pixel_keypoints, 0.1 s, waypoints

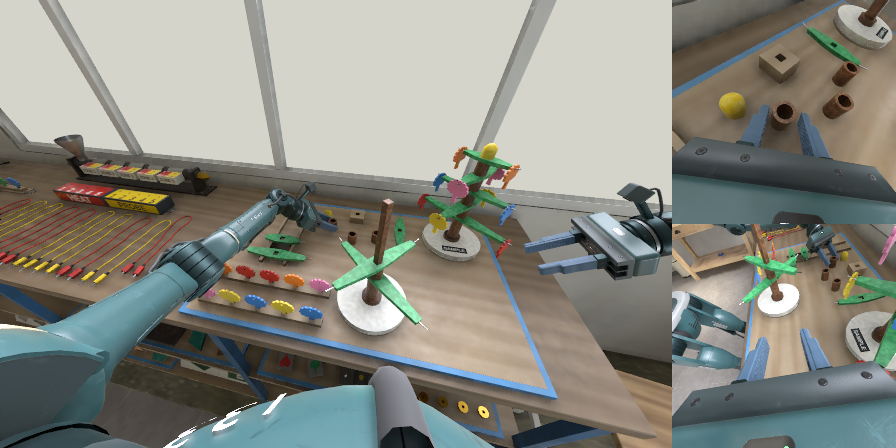R 386 64 425, -84 32 44, 16 -63 76, 44. L -16 -1 766, 75 30 58, 33 59 -74, 42. Base. Camera 527, 0 -77 -64

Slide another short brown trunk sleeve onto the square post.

R789522500 L467482506498507506493492506 B500500500
